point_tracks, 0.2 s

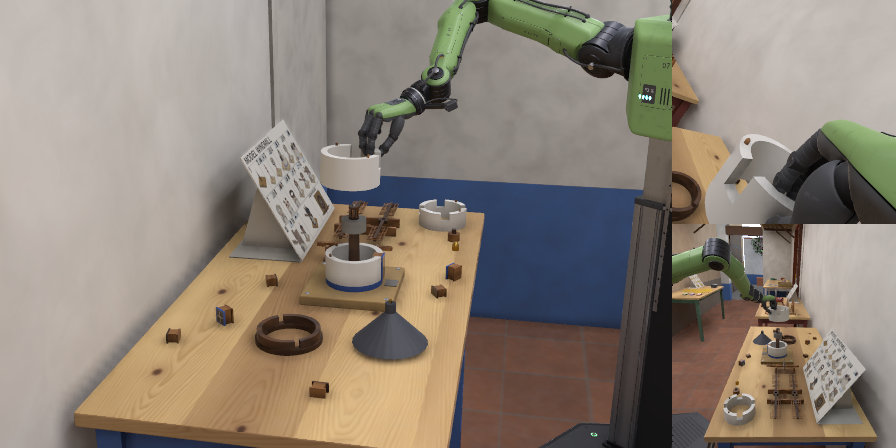R 82 -160 1975, -37 92 9, -77 -25 -59, 11, tips 16 32 124, 24 58 126, 7 58 126, -10 43 55. Base. Camera 1643, 0 -94 -34
0: (392.8, 100.2, 1.964)
1: (377.4, 152.9, 1.984)
2: (367.0, 148.7, 1.966)
3: (0.016, 0.032, 0.124)
4: (0.024, 0.058, 0.126)
5: (0.007, 0.058, 0.126)
6: (-0.010, 0.043, 0.055)
base: (0.000, 0.000, 0.000)

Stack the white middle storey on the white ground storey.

0: (393.1, 99.9, 1.963)
1: (375.8, 152.0, 1.980)
2: (369.1, 149.3, 1.968)
3: (0.018, 0.054, 0.116)
4: (0.022, 0.046, 0.121)
5: (0.005, 0.048, 0.121)
base: (-0.013, 0.000, -0.028)
